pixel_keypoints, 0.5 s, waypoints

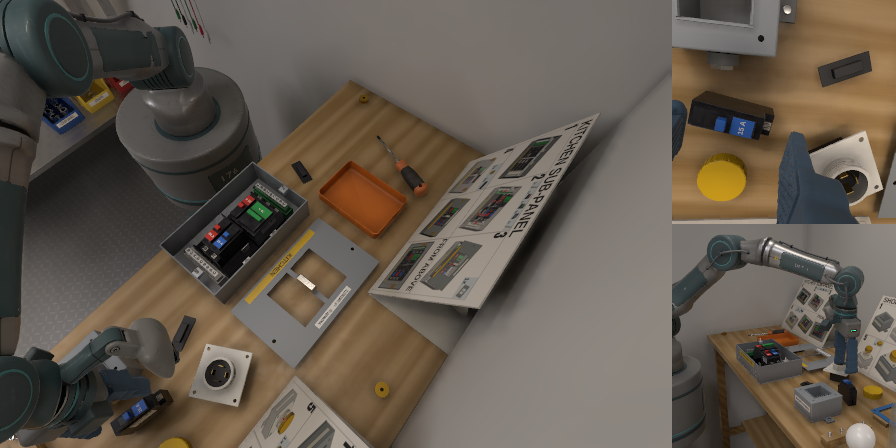R -304 252 545, 10 38 92, 76 -62 17, 67. Base. Camera 713, -1 -45 -89

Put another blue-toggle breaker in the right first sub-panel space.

R245776521278795516326736516 B500500500
